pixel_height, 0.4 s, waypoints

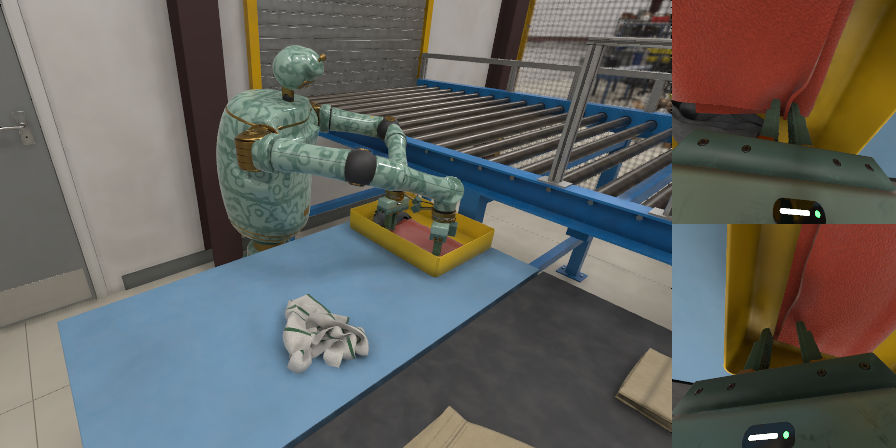R 326 613 995, 0 100 0, 37 0 93, 34. L 206 629 1180, -5 100 -4, -78 -7 -63, 13. Base. Camera 655, 1 46 89, 100 -3 0

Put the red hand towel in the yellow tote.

R435253042500500500500 L390228024500500501494 B500500500
